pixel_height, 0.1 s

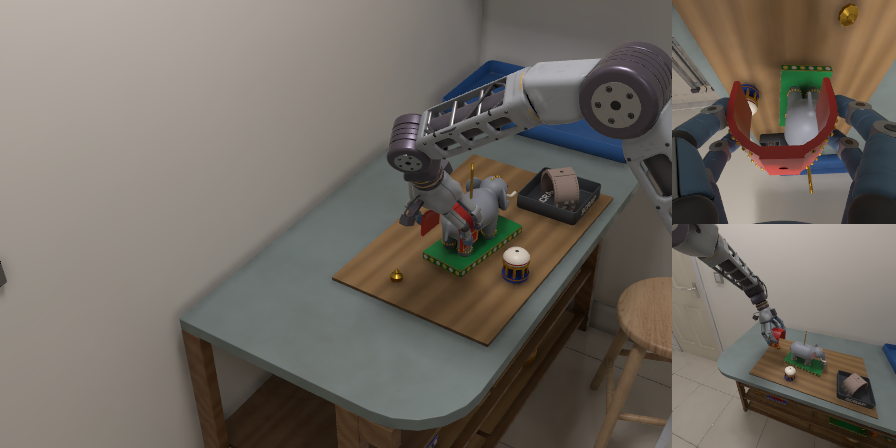R 165 957 1353, 30 89 36, -76 -1 65, 88, tips 18 -53 147, 18 50 147, -18 49 147, -18 -51 147. Base. Camera 1131, -3 58 82, 100 5 0

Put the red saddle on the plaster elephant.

R448194198501504499485t500511500i500479499m500483499r500520499 B500500500
